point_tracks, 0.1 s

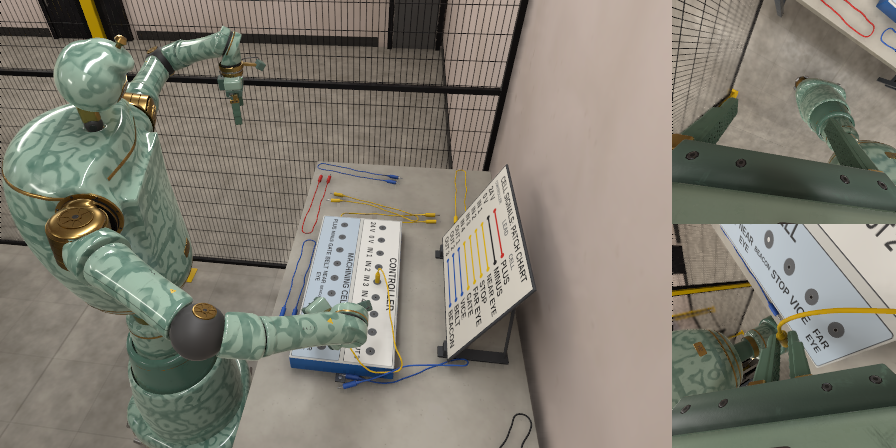R -57 231 1106, -39 16 91, 57 81 10, 12. L -299 -350 1449, 2 75 67, 12 66 -74, 110. Base. Camera 1024, -2 -74 -67
0: (330.1, 322.8, 0.997)
1: (307.0, 315.7, 1.104)
2: (314.8, 326.2, 1.108)
10: (231.7, 72.7, 1.369)
11: (237.6, 120.4, 1.400)
12: (238.9, 100.1, 1.497)
base: (0.000, 0.000, 0.000)

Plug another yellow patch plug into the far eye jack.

0: (328.9, 327.2, 0.984)
1: (309.7, 319.9, 1.095)
2: (316.2, 325.0, 1.099)
10: (231.6, 72.7, 1.369)
11: (237.6, 120.4, 1.401)
12: (238.9, 100.1, 1.497)
